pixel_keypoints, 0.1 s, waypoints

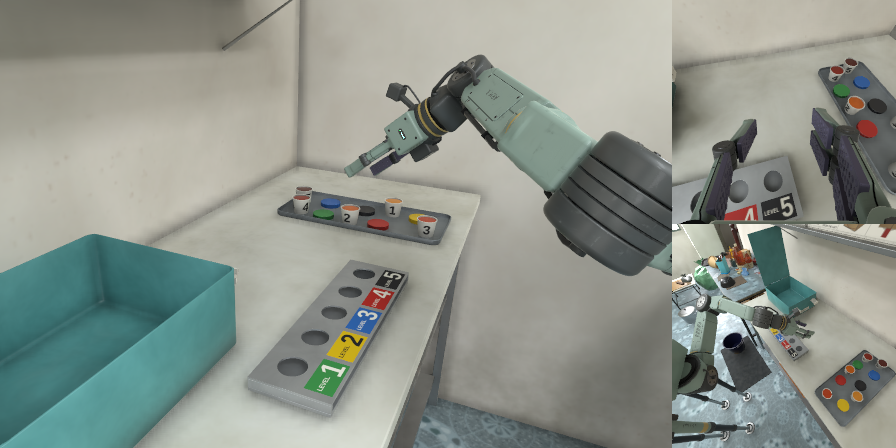R 53 -107 885, -64 39 66, 60 -28 75, 60. Base. Camera 459, 5 -92 -38

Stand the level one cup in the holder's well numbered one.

R581368562522421557545409554 B500500500
